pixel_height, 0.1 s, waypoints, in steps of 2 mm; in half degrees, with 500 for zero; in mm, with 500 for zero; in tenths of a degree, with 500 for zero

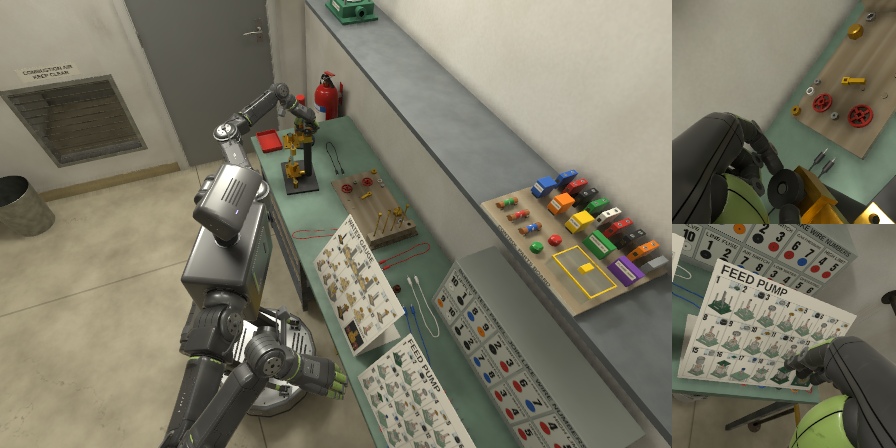R -6 908 217, 0 100 0, 100 0 -7, 96, tips 15 -12 123, 21 106 124, 4 106 125, -13 107 122, -28 104 102. L -86 1018 1277, 3 100 3, -100 3 2, 16, tips 17 -25 107, 18 -67 108, 6 -45 65, -10 -42 58, -22 -41 53. Base. Camera 2114, 3 80 60, 100 -4 0

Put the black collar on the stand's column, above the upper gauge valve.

R317376603501501499500t500500500 L307134542500500500485t500498499i501504499m500500500r500500500l501501501 B500500500
